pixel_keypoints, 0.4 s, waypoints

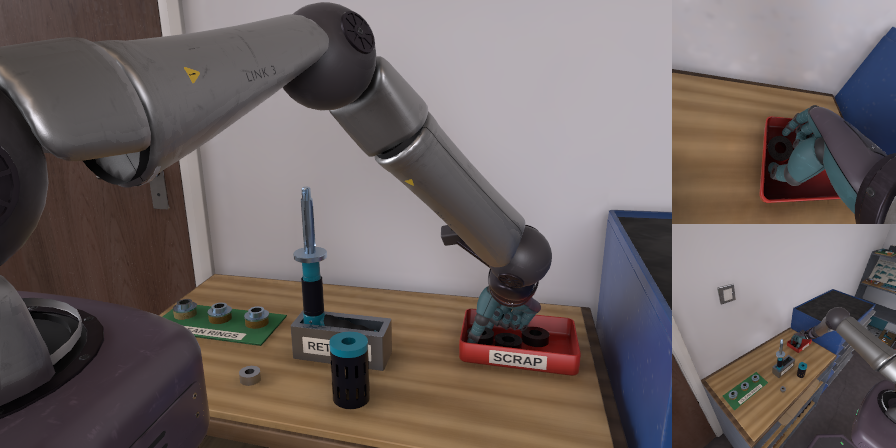R 237 174 867, -25 83 50, 62 -26 74, 33, tips 15 14 124, 15 80 125, 7 44 69, -10 40 61, -22 40 55. Base. Camera 466, -5 -95 -30

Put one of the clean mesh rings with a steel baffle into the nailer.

R655433454616541458635526462t500498500i500502500m500500505r500500504l501500505 B500500500
